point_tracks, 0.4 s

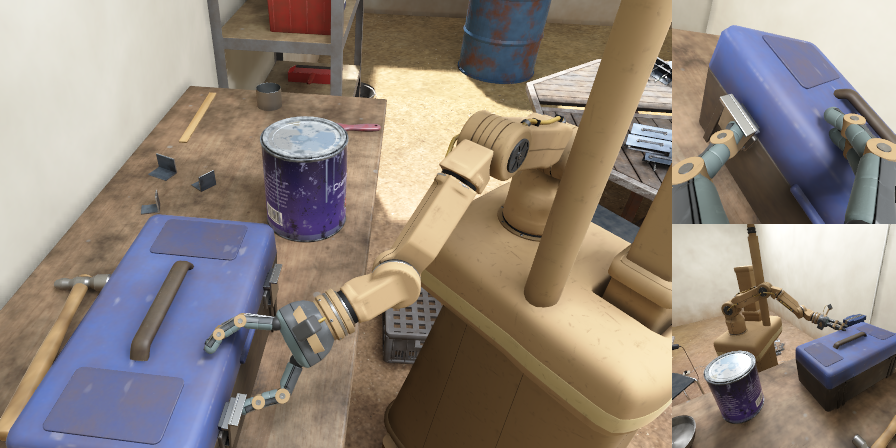R -122 177 618, -86 48 -15, -50 -86 13, 67, tips 0 -40 122, 10 39 123, -10 44 123. Camera 690, 1 -78 -62
0: (320.0, 321.5, 0.636)
1: (248.9, 406.7, 0.612)
2: (213.9, 340.5, 0.623)
3: (0.000, -0.040, 0.122)
4: (0.010, 0.039, 0.123)
5: (-0.010, 0.044, 0.123)

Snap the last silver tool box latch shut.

0: (318.0, 334.3, 0.628)
1: (237.9, 407.5, 0.615)
2: (214.2, 349.4, 0.628)
3: (0.000, -0.039, 0.122)
5: (-0.010, 0.035, 0.123)
